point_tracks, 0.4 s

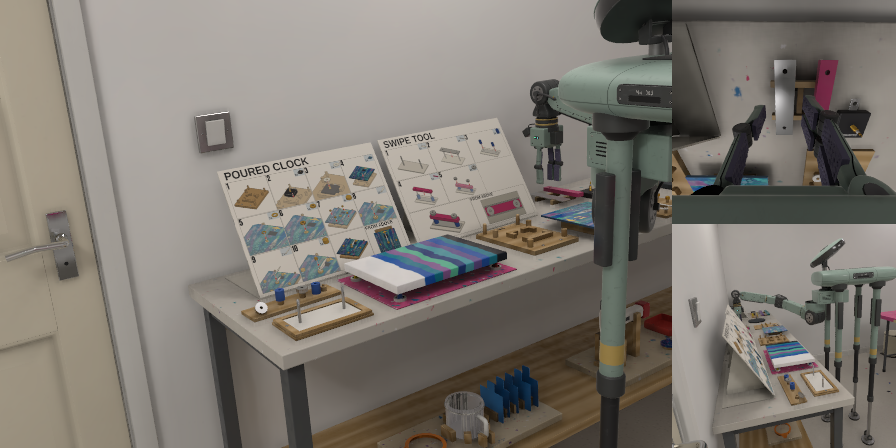R 623 -141 2046, 9 96 26, 85 -21 48, 47. Base. Camera 539, -9 -96 -26
0: (545.8, 134.7, 2.015)
1: (538.2, 177.1, 2.030)
2: (554.0, 173.1, 2.062)
base: (0.000, 0.000, 0.000)

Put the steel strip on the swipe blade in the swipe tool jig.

0: (545.6, 135.4, 2.016)
1: (537.8, 177.7, 2.032)
2: (553.7, 173.7, 2.064)
